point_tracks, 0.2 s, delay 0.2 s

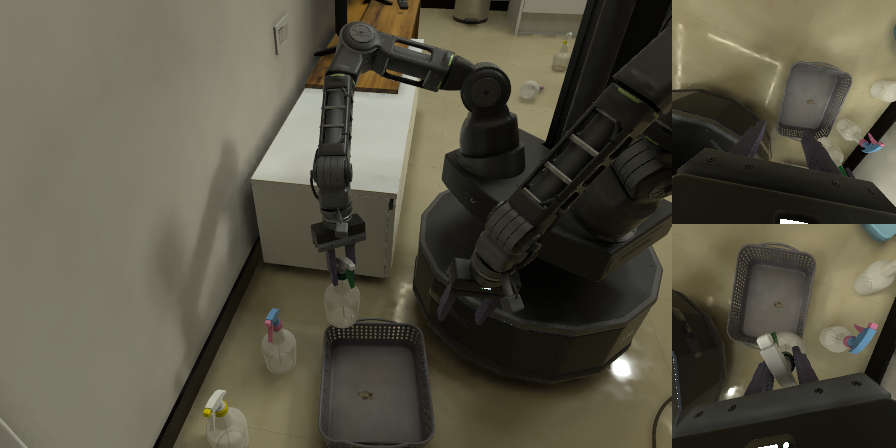R 15 121 1096, 8 86 50, -93 24 -26, 30. L 238 172 905, -11 64 76, -99 -12 -4, 62. Camera 1072, -2 -77 -64
0: (337.5, 231.2, 1.036)
1: (351.6, 272.6, 1.103)
2: (331.4, 278.5, 1.090)
10: (481.5, 278.4, 0.814)
11: (439.0, 310.9, 0.903)
12: (481.0, 315.6, 0.906)

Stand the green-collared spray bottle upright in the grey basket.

0: (362.6, 250.8, 0.989)
1: (375.2, 290.7, 1.061)
2: (360.0, 299.8, 1.041)
10: (481.5, 278.3, 0.814)
11: (438.9, 310.8, 0.903)
12: (481.0, 315.5, 0.906)
